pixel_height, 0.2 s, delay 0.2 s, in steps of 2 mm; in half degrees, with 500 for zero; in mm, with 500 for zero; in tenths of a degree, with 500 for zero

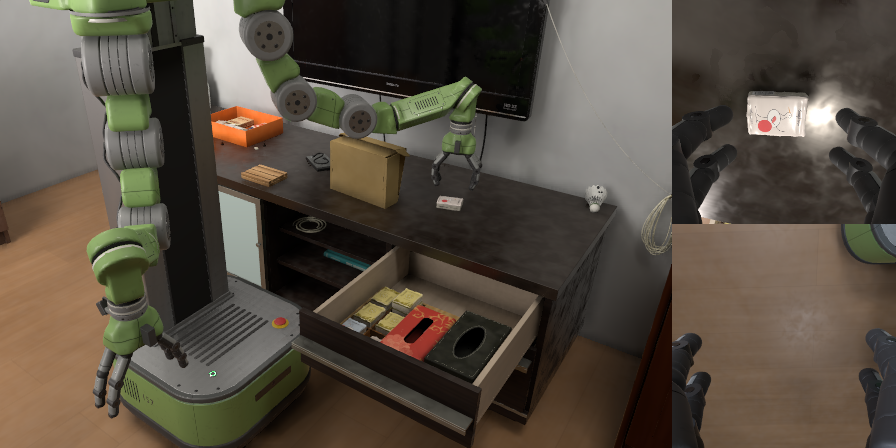R -337 726 778, 0 100 0, 59 0 80, 126, tips 18 -74 147, 18 74 147, -18 74 147, -18 -74 147. L 343 690 1551, 0 100 0, 95 0 -30, 82, tips 18 49 147, 18 -49 147, -18 -49 147, -18 48 147. Base. Camera 1271, 0 47 88, 100 0 0

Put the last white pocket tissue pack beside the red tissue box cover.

R142379273 L450191274500501500501t500500500i500499500m500500500r500500500
